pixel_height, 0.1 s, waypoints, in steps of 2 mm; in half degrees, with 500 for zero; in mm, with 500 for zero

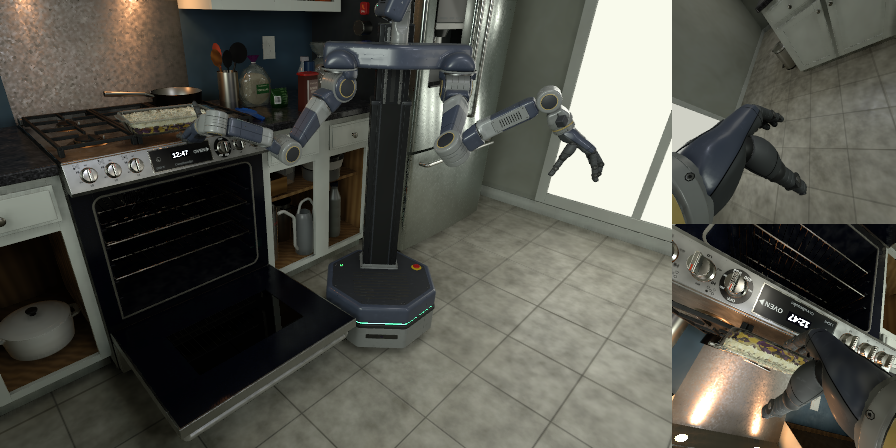R -490 345 1451, -52 -34 78, -35 92 17, 96, tips 15 -12 123, 21 102 125, 4 106 125, -13 106 121, -28 103 103. L 711 420 1171, 0 100 0, -95 0 30, 96, tips 15 12 123, 21 -106 124, 4 -106 125, -13 -107 122, -28 -104 102. Camera 1358, 1 45 89, 100 -2 0

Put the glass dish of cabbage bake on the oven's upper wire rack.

R188121504512500484500t500501501i500504499m500500501r500500500l500502500 L573174469500501500500
